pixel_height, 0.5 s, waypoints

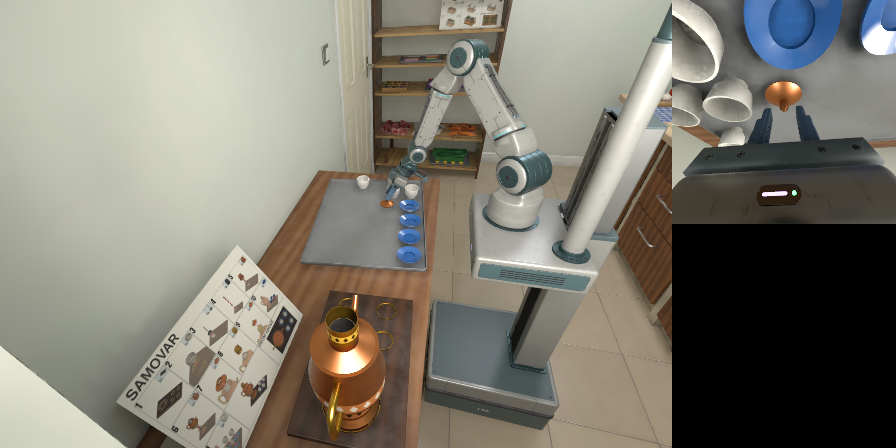R 158 769 1180, -46 88 10, -21 0 -98, 34. Camera 827, -5 61 79, 100 8 0

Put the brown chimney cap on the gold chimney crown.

R387197044500500500500
